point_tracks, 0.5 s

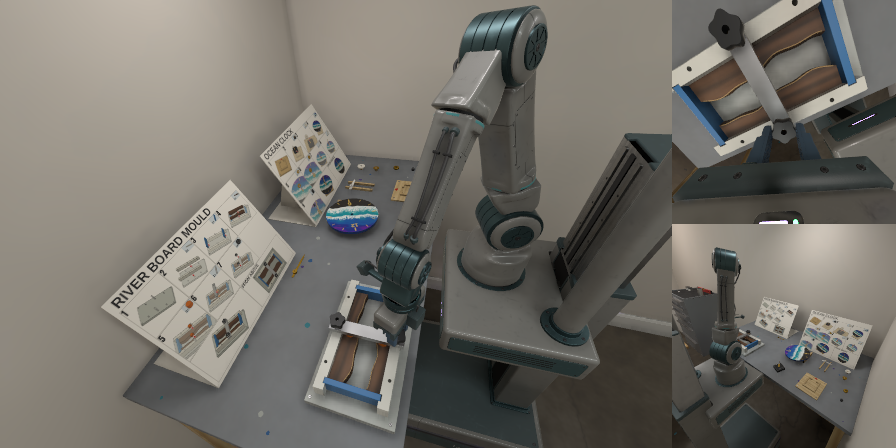R 131 230 642, 9 74 66, 65 -55 53, 33. Base. Camera 704, -9 -74 -66
0: (399.5, 298.6, 0.563)
1: (389.8, 340.8, 0.628)
2: (403.3, 322.4, 0.656)
base: (0.000, 0.000, 0.000)

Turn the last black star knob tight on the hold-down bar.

0: (399.4, 298.9, 0.562)
1: (386.4, 329.8, 0.646)
2: (406.7, 333.5, 0.636)
